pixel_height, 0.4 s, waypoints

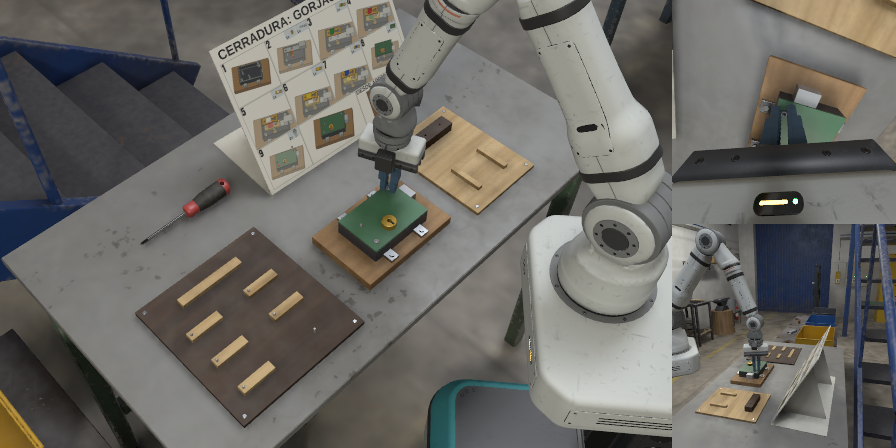R 100 1067 945, 0 100 0, 92 -1 -39, 8. Base. Camera 1124, 0 78 62, 100 0 0

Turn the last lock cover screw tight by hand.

R387183056501605500492 B500500500
